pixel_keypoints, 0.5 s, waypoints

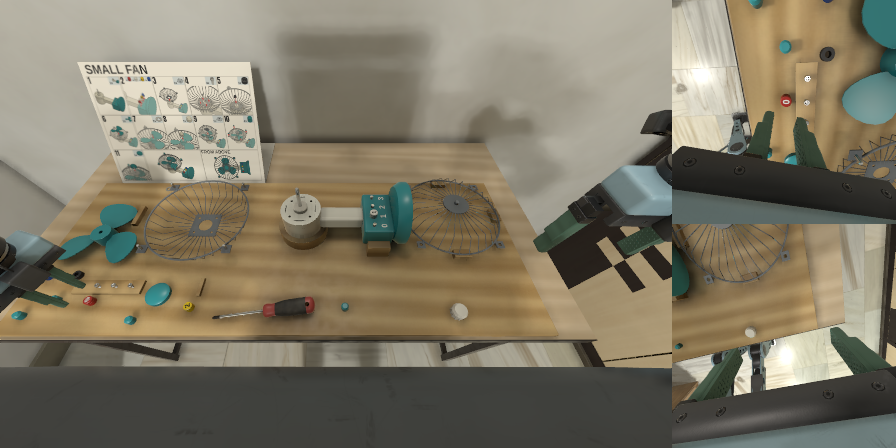R 351 27 334, 0 57 82, 100 2 -1, 110. L -497 126 443, 0 58 82, 28 -78 56, 26. Base. Head 0 55. Camera 514, 0 -58 -82

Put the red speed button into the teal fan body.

L182571602256592578237625582 B500500500
